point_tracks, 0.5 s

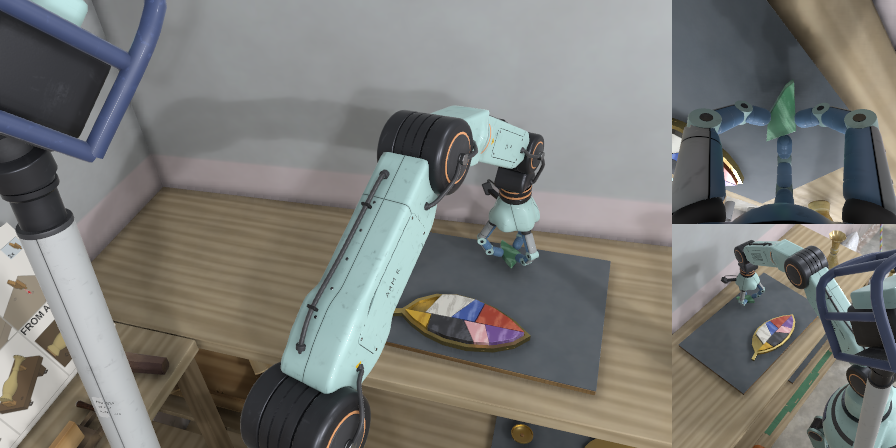R 362 62 1225, 15 77 62, 98 -4 -18, 30, tips 0 -25 133, 18 11 133, -19 12 133. Base. Camera 900, -13 -77 -62
0: (513.4, 207.1, 1.151)
1: (498.6, 253.6, 1.230)
2: (523.7, 252.9, 1.221)
3: (0.000, -0.025, 0.133)
4: (0.018, 0.011, 0.133)
5: (-0.019, 0.012, 0.133)
base: (0.000, 0.000, 0.000)

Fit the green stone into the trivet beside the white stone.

0: (466.5, 217.8, 1.103)
1: (458.9, 262.0, 1.187)
2: (474.4, 268.7, 1.166)
3: (0.000, -0.020, 0.130)
4: (0.014, 0.007, 0.130)
5: (-0.014, 0.006, 0.130)
